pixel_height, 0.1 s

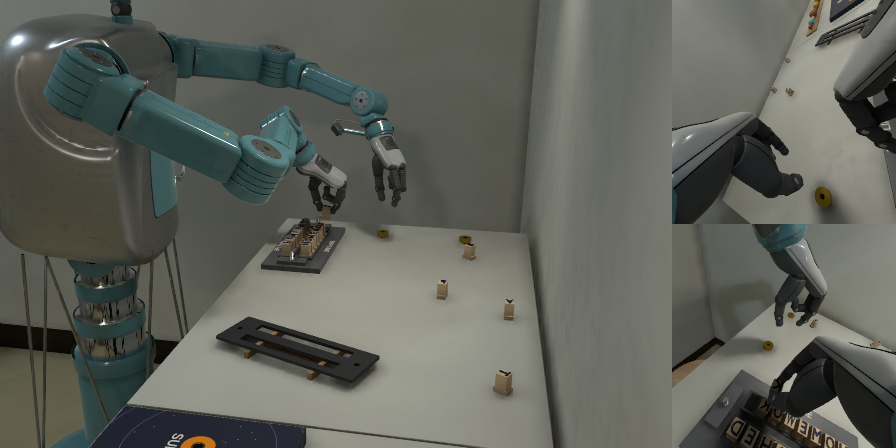R -19 480 1524, -6 94 34, 97 13 -21, 6, tips 15 31 124, 16 59 126, 6 45 63. L 115 461 1534, 0 100 -1, -51 0 86, 20, tips 15 -22 124, 15 -71 125, 6 -44 74. Base. Camera 564, 0 32 95, 100 0 0

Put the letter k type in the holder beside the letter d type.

R324204082499501501494t501513496i502488496m500500500 L387197102500500500499t500500500i499499500m500500500
